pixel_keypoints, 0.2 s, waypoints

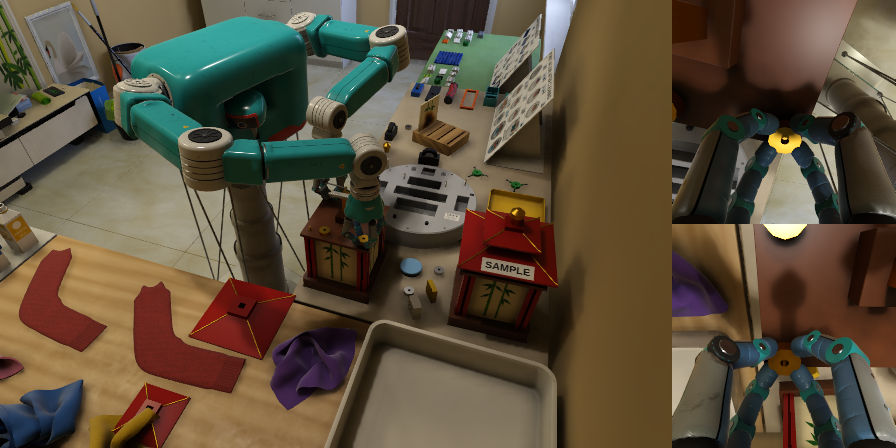R 61 32 979, 2 75 66, 92 -28 29, 19, tips 0 -16 122, 17 0 123, 0 16 122, -15 0 123. L -13 -77 1106, 3 75 66, -78 43 -45, 18, tips 0 16 122, 15 0 123, 0 -16 122, -17 0 122. Base. Camera 872, -2 -75 -66

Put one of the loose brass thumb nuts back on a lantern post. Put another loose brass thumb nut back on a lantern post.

R527457501521521508531521495t500515491i479497488m501480488r523497486 L492392501489454508498452495t500486492i479500487m500522487r520500489 B500500500
